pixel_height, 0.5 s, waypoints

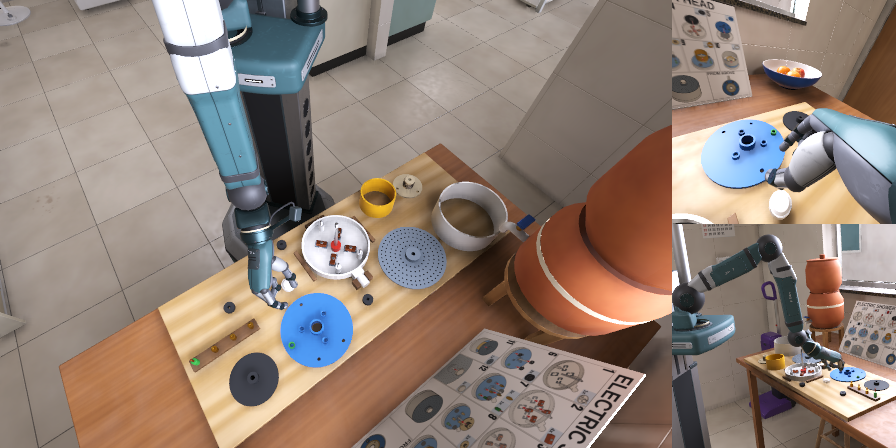R -92 670 228, 47 86 -17, -34 0 -94, 19, tips 15 23 124, 15 71 125, 6 43 72. Base. Camera 748, 1 86 52, 100 -2 0

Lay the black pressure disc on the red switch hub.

R233368078504511510500t500500499i500500500m500500501 B500500500
